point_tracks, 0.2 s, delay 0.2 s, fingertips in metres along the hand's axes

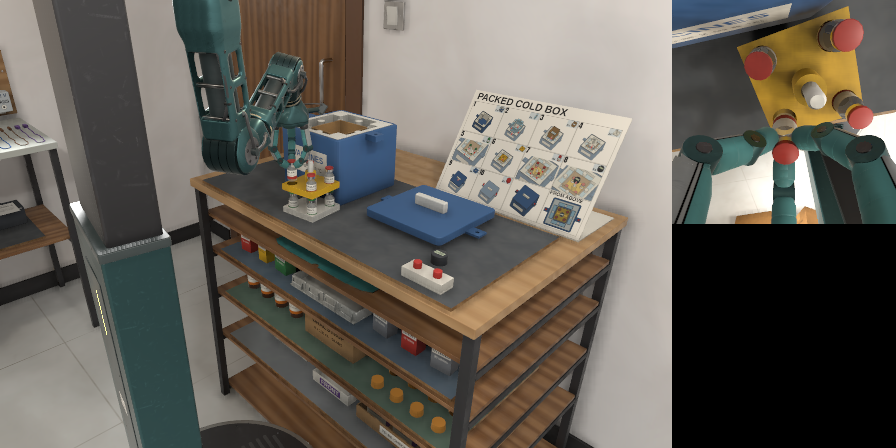R -110 -155 1311, 0 91 42, 2 42 -91, 14, tips 0 -14 152, 14 8 151, -14 8 152. Base. Camera 1438, 0 -90 -44
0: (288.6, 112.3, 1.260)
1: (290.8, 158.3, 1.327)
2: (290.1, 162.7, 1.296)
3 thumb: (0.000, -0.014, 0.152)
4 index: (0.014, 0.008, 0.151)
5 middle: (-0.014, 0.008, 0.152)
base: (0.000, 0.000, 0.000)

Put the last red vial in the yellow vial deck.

0: (289.2, 119.5, 1.267)
1: (291.3, 165.8, 1.328)
2: (290.9, 168.5, 1.309)
3 thumb: (0.000, -0.002, 0.145)
4 index: (-0.001, 0.000, 0.143)
5 middle: (0.001, 0.000, 0.143)
